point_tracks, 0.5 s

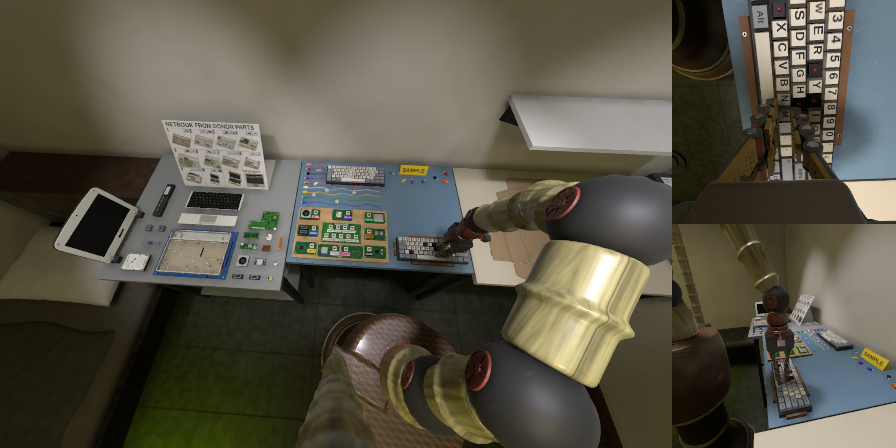R 430 113 913, -1 45 89, 7 -89 45, 14. Base. Camera 920, 0 -45 -89
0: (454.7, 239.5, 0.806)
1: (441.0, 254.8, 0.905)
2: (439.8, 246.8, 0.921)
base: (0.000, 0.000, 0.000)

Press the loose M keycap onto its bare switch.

0: (454.1, 239.7, 0.808)
1: (441.0, 256.7, 0.904)
2: (439.3, 245.2, 0.926)
